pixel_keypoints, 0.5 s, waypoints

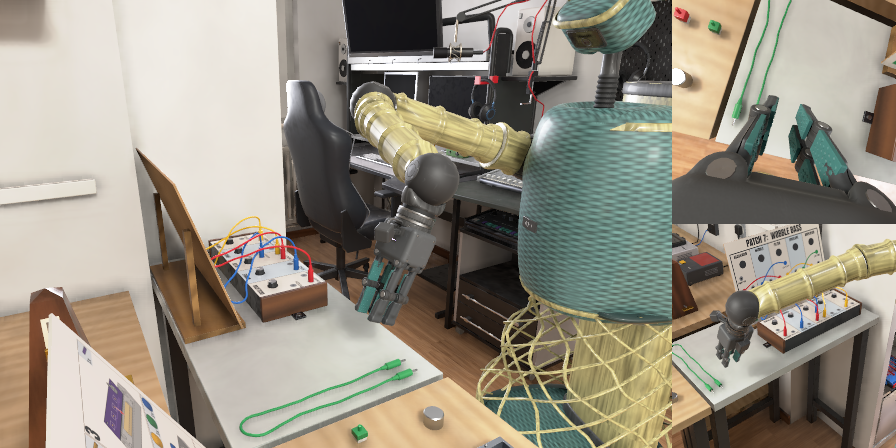R 69 140 795, -38 92 8, -50 -28 82, 26. Base. Camera 471, -1 -95 -31

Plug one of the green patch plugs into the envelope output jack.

R564578377569696414552674418 B500500500
